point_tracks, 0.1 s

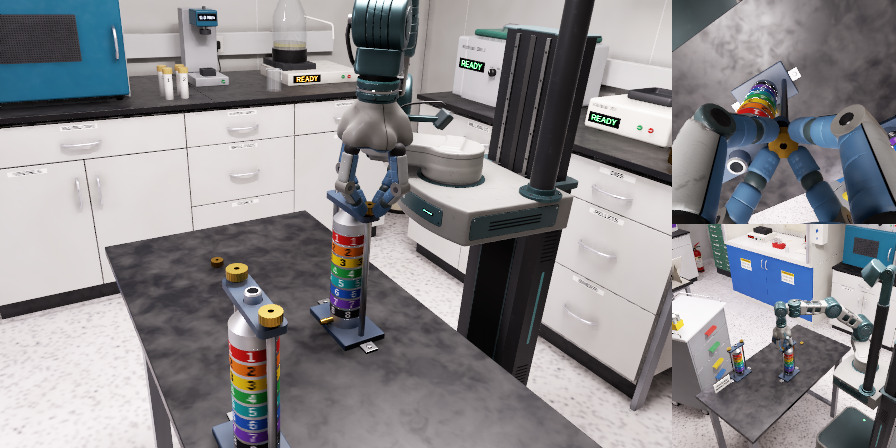R 51 -31 839, -4 91 42, -72 27 -64, 18, tips 0 -19 155, 18 0 155, 0 18 155, -19 0 155. Base. Camera 573, 4 -91 -42
0: (374.1, 125.1, 0.788)
1: (377.2, 199.4, 0.851)
2: (360.0, 205.5, 0.826)
3: (0.000, -0.019, 0.155)
4: (0.018, 0.000, 0.155)
5: (0.000, 0.018, 0.155)
6: (-0.019, 0.000, 0.155)
base: (0.000, 0.000, 0.000)

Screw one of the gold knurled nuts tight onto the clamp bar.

0: (373.8, 123.8, 0.789)
1: (375.4, 200.0, 0.844)
2: (361.9, 202.3, 0.834)
3: (0.000, 0.001, 0.143)
4: (-0.014, 0.000, 0.133)
5: (0.000, -0.014, 0.134)
6: (0.013, 0.000, 0.134)
